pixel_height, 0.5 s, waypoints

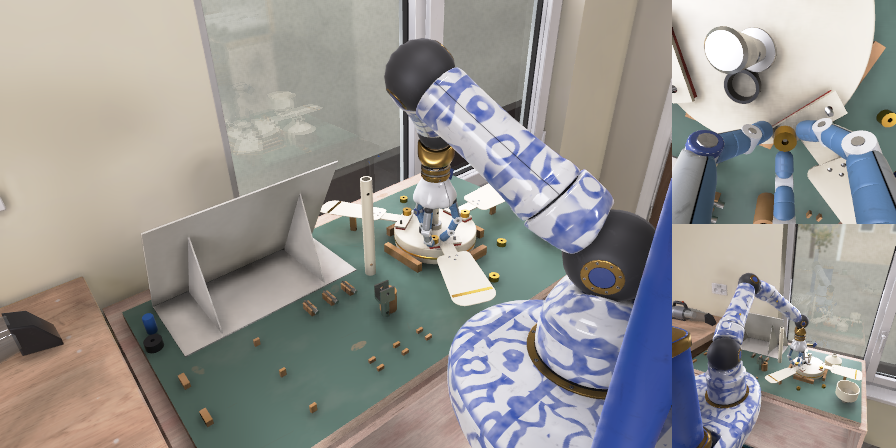R 173 633 960, 0 100 0, 53 0 -85, 26, tips 0 -21 146, 18 11 146, -18 11 146. Base. Camera 733, -4 52 85, 100 8 0

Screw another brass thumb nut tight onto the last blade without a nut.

R433235102499382500501t500500501i500500500m500500500 B500500500
